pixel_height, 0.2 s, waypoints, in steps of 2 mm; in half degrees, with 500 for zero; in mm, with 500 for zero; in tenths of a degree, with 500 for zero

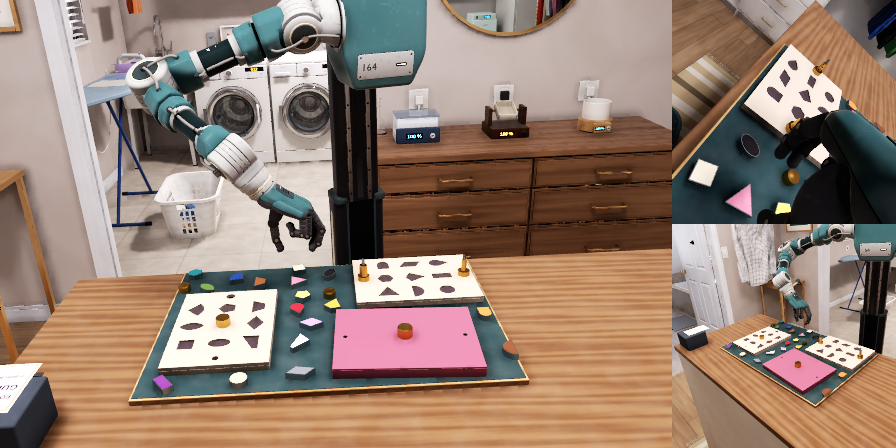R -104 508 1100, 1 100 0, 100 -1 7, 49, tips 15 15 124, 24 79 125, 6 79 125, -10 40 66, -21 39 60. Base. Camera 1495, -2 39 92, 100 4 0

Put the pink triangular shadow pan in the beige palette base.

R296247489500500500499t500500500i500500500m500500500r500500500l500500500 B499500500
